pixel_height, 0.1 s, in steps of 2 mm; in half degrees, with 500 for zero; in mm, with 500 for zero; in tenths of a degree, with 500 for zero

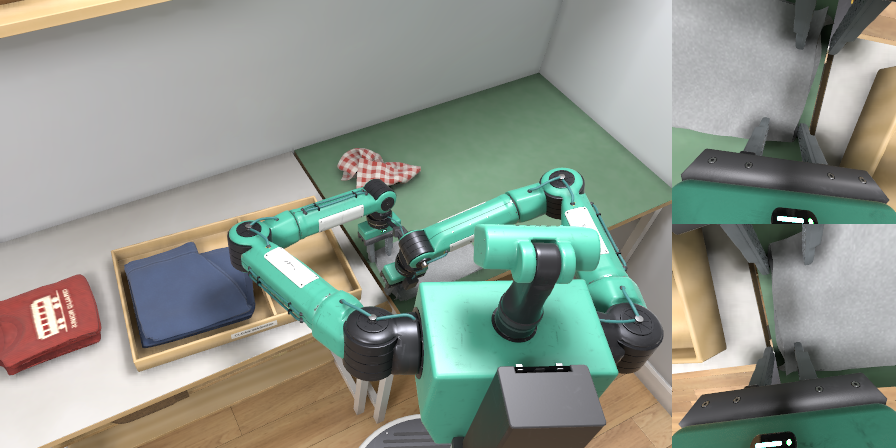R 192 1368 931, -15 98 12, 89 8 44, 30. L 158 1370 1045, 9 98 -16, -90 1 -44, 43. Base. Camera 2166, 2 76 64, 100 -3 0

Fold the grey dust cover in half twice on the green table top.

R393288398500500501499 L378254397500500500499 B500500500
